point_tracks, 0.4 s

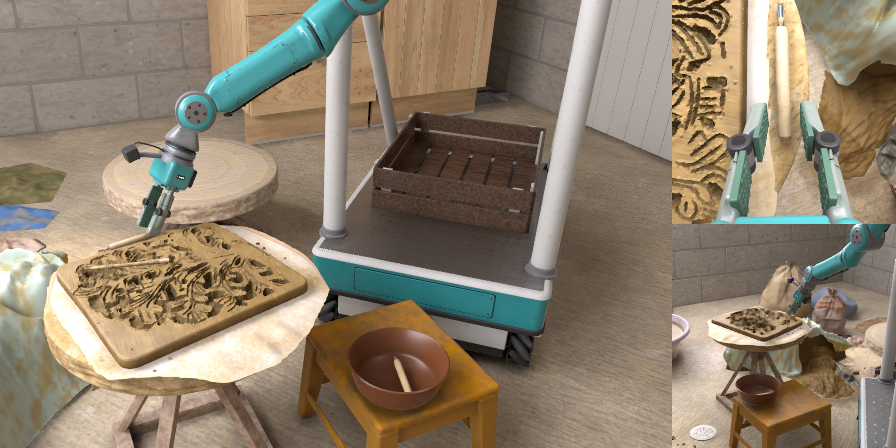R -359 -2 1275, -40 91 12, -65 -37 66, 28. Camera 1059, 3 -88 -47
0: (172.3, 165.2, 1.260)
1: (155.1, 226.9, 1.259)
2: (143.6, 217.6, 1.290)

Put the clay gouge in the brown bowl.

0: (171.1, 170.3, 1.263)
1: (153.9, 231.8, 1.261)
2: (142.4, 222.5, 1.293)
